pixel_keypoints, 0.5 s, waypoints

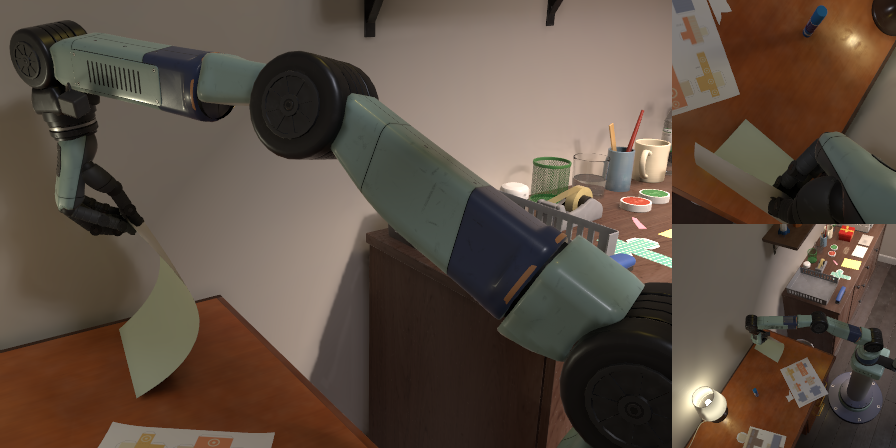R -283 -1 917, 63 56 54, -63 77 -7, 0, tips 15 38 125, 21 50 126, 4 51 126, -12 47 122, -28 49 110. Camera 1278, -1 -94 -34

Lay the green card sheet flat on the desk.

R206496512295536511284565513t500493499i500513501m500511500r500512500l500515500
